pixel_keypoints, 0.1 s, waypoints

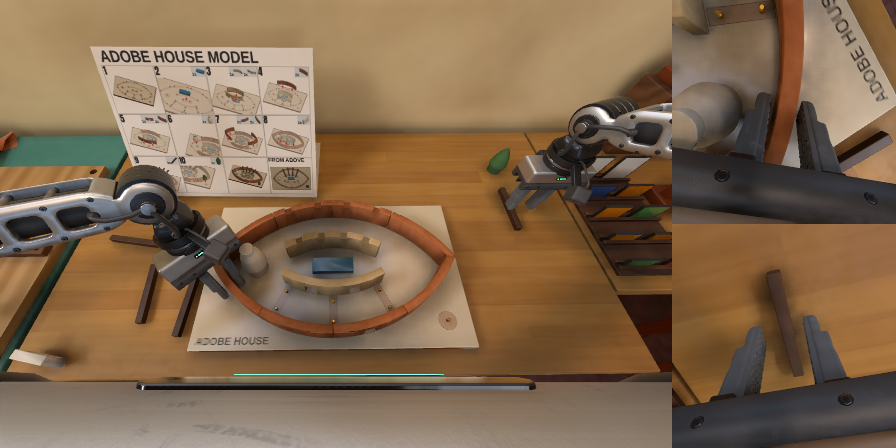R 405 -45 582, 0 53 85, -100 1 0, 34. L -189 109 478, 24 71 67, -72 59 -37, 24. Base. Head 0 58. Camera 514, 0 -53 -85

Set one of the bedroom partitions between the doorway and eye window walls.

R722409501695467501671468501 L323488350363583375387555380 B500500500
